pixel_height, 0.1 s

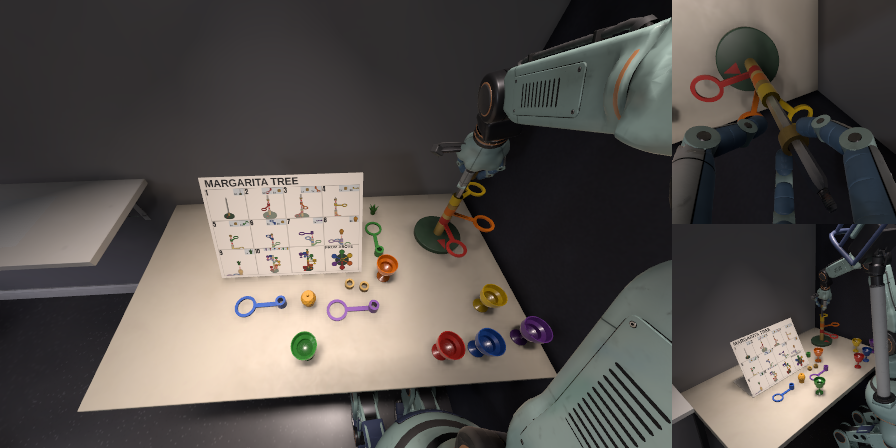R 334 391 463, 26 91 32, 58 -41 71, 32, tips 0 -27 147, 19 11 147, -20 12 146. Base. Camera 665, 0 79 62, 100 0 0

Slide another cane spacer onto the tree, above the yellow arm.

R463184241505500496501i501501500m500500501 B500500500
